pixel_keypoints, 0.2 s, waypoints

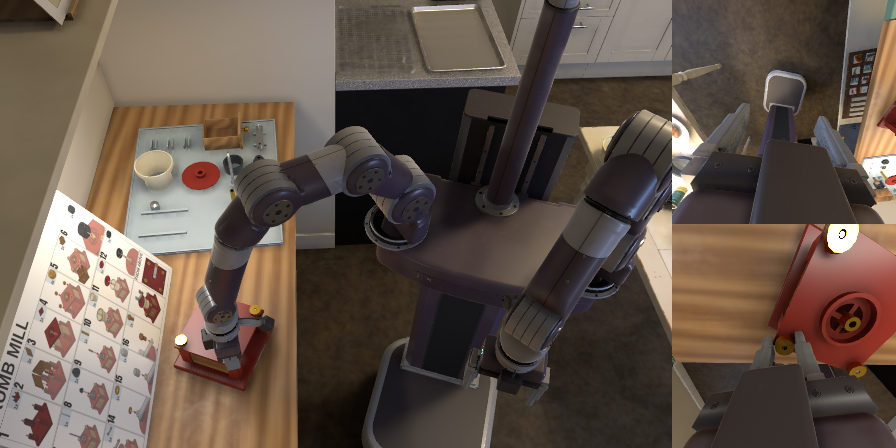R -226 286 1281, -1 63 78, -25 -75 61, 31. L 276 276 1003, 0 62 78, -96 -23 18, 94. Base. Camera 1292, 0 -62 -78

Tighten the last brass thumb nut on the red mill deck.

R388655500402707503389683497 L677693500 B500500500
